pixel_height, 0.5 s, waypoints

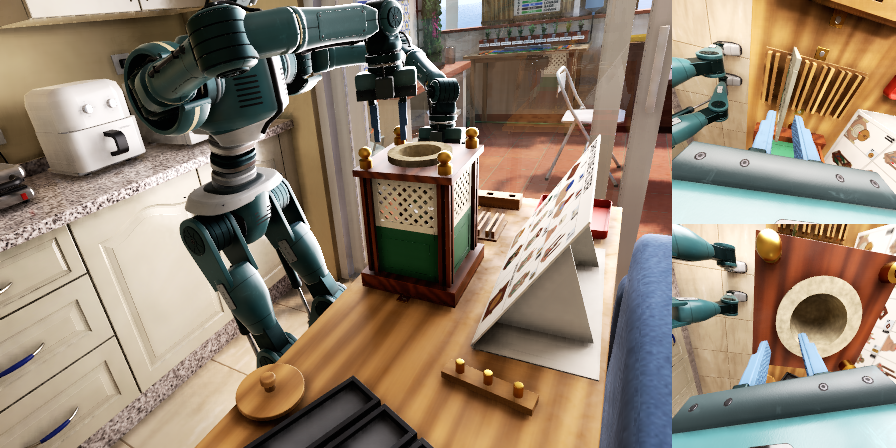R 81 217 842, 1 100 0, 98 -1 -19, 40. L 226 398 1070, -10 98 -16, 85 0 -53, 24. Base. Camera 536, -5 43 90, 99 12 0

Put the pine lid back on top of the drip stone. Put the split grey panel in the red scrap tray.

R356140336500509501506 L439173138 B500500500
